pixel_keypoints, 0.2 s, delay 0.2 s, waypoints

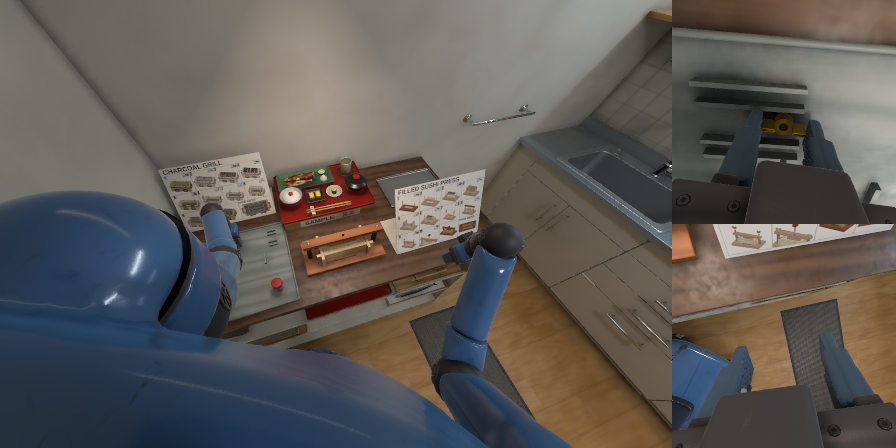R 375 95 688, 12 27 96, 94 -33 -2, 64. L -454 90 1003, 0 58 81, 98 -16 12, 41. Base. Head 24 54. Camera 1716, 0 -59 -81

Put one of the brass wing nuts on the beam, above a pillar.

R639534501607551500633538500 L388506500403528499392530501 B500500500 E497499
